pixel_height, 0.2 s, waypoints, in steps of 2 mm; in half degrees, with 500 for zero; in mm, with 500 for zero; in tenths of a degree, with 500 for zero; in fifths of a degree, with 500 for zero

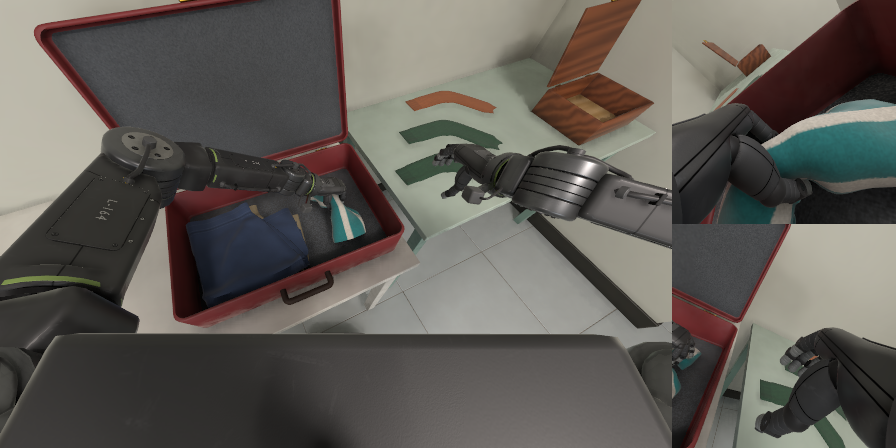R 214 366 318, -19 95 25, -8 -27 96, 58, tips 12 4 105, 17 74 105, 3 74 105, -10 74 102, -23 74 92. L 13 602 416, 24 97 -2, -89 22 -39, 15, tips 16 -11 104, 18 -40 105, 3 -38 105, -10 -39 102, -23 -69 92. Base. Head 0 60. Camera 1415, 0 87 50, 100 0 0

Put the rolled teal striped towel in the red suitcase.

R441177525500500500501t500500500i500501500r500500500l499502499 L341204401496500507486t498487498i499506497m500502499r500501500 B500500500 E500500
